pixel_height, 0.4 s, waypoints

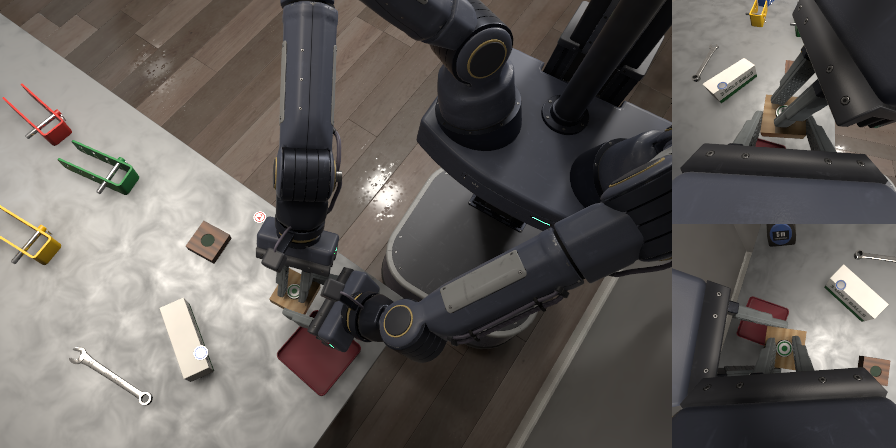R -71 802 231, -12 89 -44, -96 0 27, 23. L -57 818 227, -69 62 38, 48 0 88, 60. Camera 942, 0 92 39, 100 0 0

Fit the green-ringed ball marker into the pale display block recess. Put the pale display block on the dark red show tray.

R292290139500500500515 L302295125500500500490
